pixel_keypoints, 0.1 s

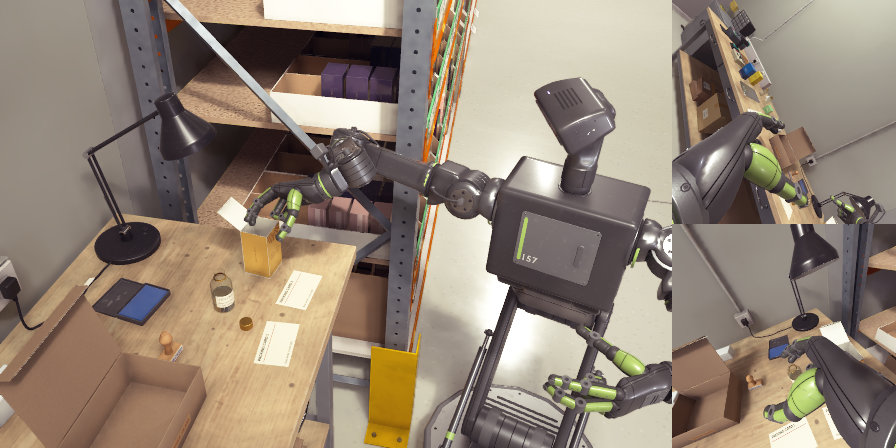R -144 5 1316, -54 83 -13, -71 -37 61, 78, tips 15 0 124, 24 93 126, 6 93 125, -10 40 66, -22 39 59. L 342 195 934, -82 -40 42, 58 -53 62, 96, tips 15 12 123, 24 -105 124, 6 -106 125, -10 -40 66, -22 -39 60. Camera 1045, -1 -81 -59

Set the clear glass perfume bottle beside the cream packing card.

R455439506437525512410495513t500500500m500500500r500500500l500500500 L814761500745660500717738500t500500500i499500500m500500500r500500501l500500500
